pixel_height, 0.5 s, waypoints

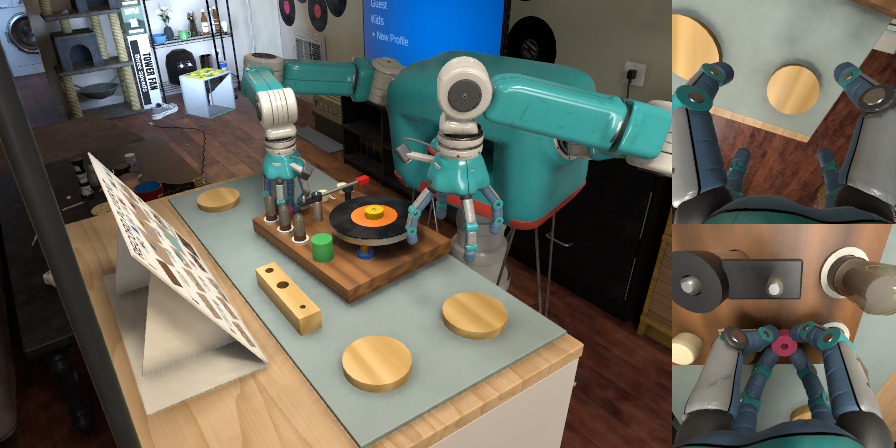R -132 524 1013, 0 100 -1, -99 0 16, 19, tips 0 -16 124, 16 0 124, 0 17 124, -16 0 125. L 150 416 696, -1 100 0, -14 0 99, 110, tips 0 62 123, 62 0 123, 0 -62 123, -61 0 123. Base. Camera 584, -3 49 87, 100 6 0

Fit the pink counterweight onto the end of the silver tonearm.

R287206059500500500483t500511493i484500490m500483490r517500490 L453231168500500500501t500500500i500500500m500500500r500500500 B500500500
